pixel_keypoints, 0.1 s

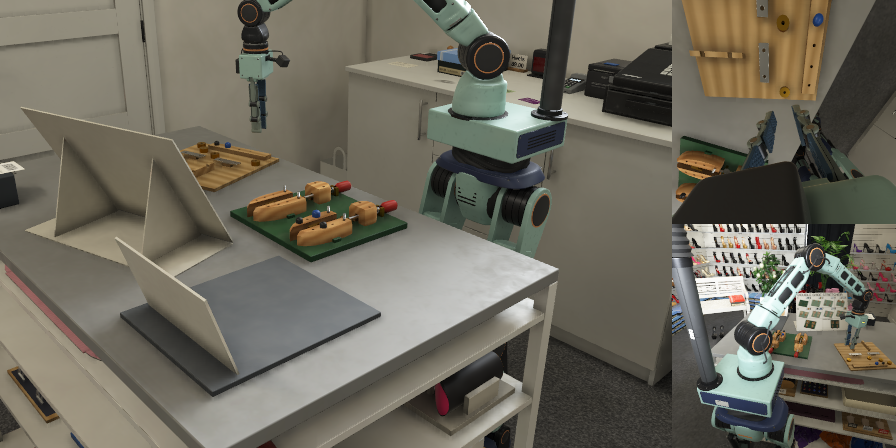R -202 -266 1864, 0 92 39, 23 -38 89, 31. Base. Camera 638, 1 -92 -40

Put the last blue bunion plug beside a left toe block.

R420277508419348508425342508 B500500500
